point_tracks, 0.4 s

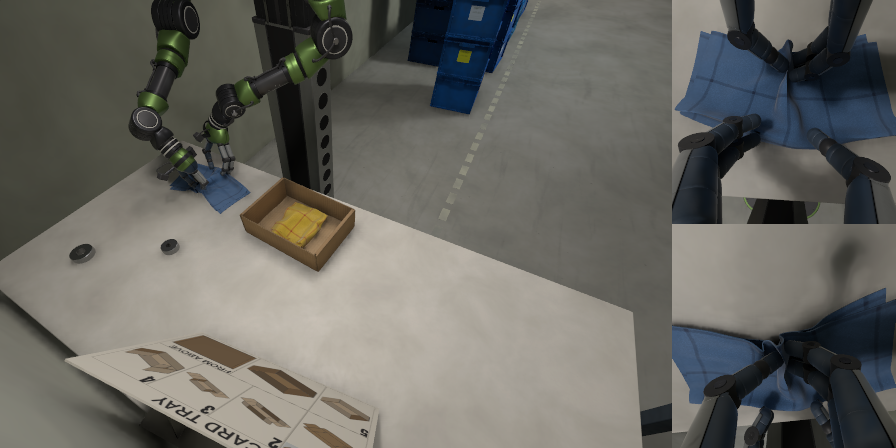R -443 -126 1011, 11 54 84, -83 -41 37, 0, tips 0 -8 143, 12 9 145, -12 9 145. L -400 -191 1046, -13 88 46, -84 -34 42, 50, tips 0 34 145, 12 -33 146, -12 -33 147. Base. Camera 693, -2 -66 -76
0: (180.6, 158.5, 0.911)
1: (202.1, 185.7, 1.007)
2: (198.0, 183.5, 1.015)
3: (0.000, -0.008, 0.143)
4: (0.012, 0.009, 0.145)
5: (-0.012, 0.009, 0.145)
10: (215.4, 130.9, 0.990)
11: (210.4, 164.1, 1.061)
12: (224.5, 169.5, 1.031)
13: (0.000, 0.034, 0.145)
14: (0.012, -0.033, 0.146)
15: (-0.012, -0.033, 0.147)
base: (0.000, 0.000, 0.000)

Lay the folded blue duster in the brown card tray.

0: (180.7, 158.6, 0.911)
1: (202.1, 185.7, 1.007)
2: (198.0, 183.5, 1.015)
3: (0.000, 0.000, 0.140)
4: (0.012, 0.003, 0.143)
5: (-0.012, 0.002, 0.143)
10: (216.2, 136.0, 1.002)
11: (211.2, 168.4, 1.073)
12: (225.2, 174.0, 1.044)
14: (0.012, -0.032, 0.146)
